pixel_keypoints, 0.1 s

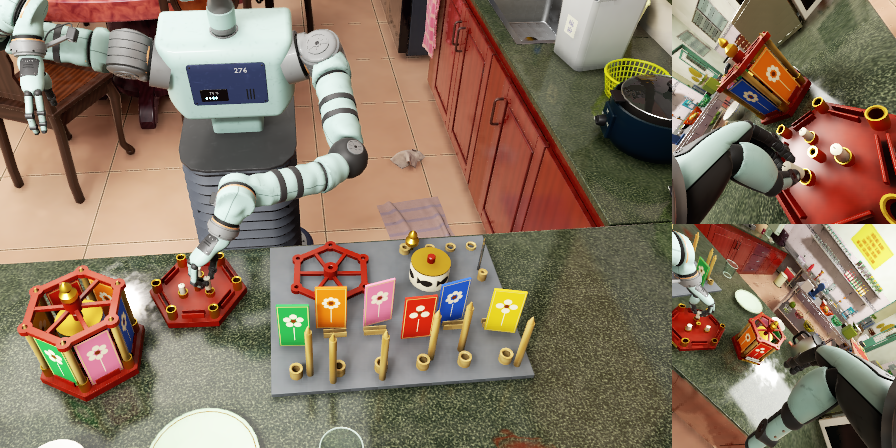R -582 -220 1237, 0 73 68, 8 68 -73, 81, tips 13 -10 103, 18 89 104, 3 90 105. L -273 115 1299, 0 73 69, 67 -51 54, 7, tips 13 -31 104, 19 -50 104, 3 -50 101. Base. Camera 1036, 0 -73 -68

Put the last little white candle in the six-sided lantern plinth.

R193256500219317500206357500 L364521501375577500368584503t500493498i500503499m500503499 B500500500
